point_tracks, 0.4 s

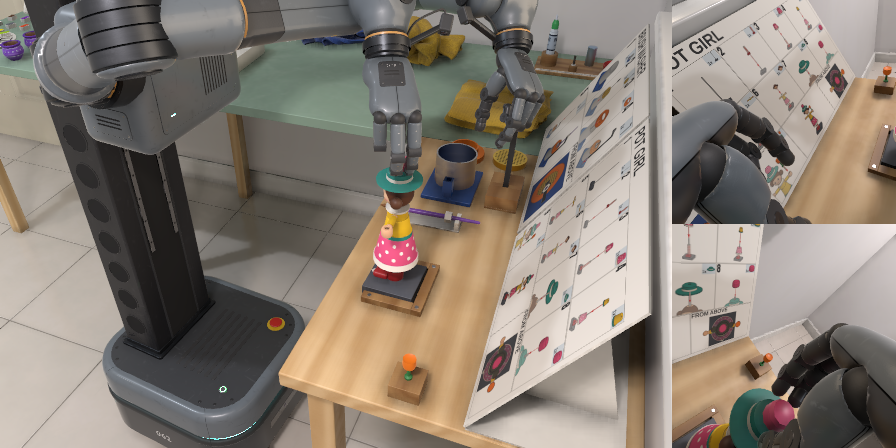R 92 -95 849, 2 80 60, 4 60 -80, 32, tips 17 23 124, 26 71 124, 6 71 124, -13 40 63. L 265 -155 1007, -32 85 43, -44 -53 72, 30, tips 17 -14 124, 26 -78 125, 6 -44 75, -13 -41 66. Base. Camera 680, -3 -80 -60
0: (403.4, 75.5, 0.777)
1: (397.4, 146.9, 0.870)
2: (402.2, 165.4, 0.828)
3: (0.017, 0.023, 0.124)
4: (0.026, 0.071, 0.124)
5: (0.006, 0.071, 0.124)
6: (-0.013, 0.040, 0.063)
10: (525.3, 61.9, 0.956)
11: (483.4, 124.4, 1.025)
12: (502.3, 136.8, 0.989)
13: (0.017, -0.014, 0.124)
14: (0.026, -0.078, 0.125)
15: (0.006, -0.044, 0.075)
16: (-0.013, -0.041, 0.066)
base: (0.000, 0.000, 0.000)

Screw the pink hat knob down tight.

0: (403.6, 76.1, 0.778)
1: (388.6, 148.7, 0.867)
2: (410.7, 164.3, 0.832)
4: (0.025, 0.071, 0.124)
6: (-0.013, 0.041, 0.066)
10: (525.2, 61.8, 0.956)
11: (483.2, 124.2, 1.025)
12: (502.3, 136.8, 0.989)
14: (0.027, -0.078, 0.125)
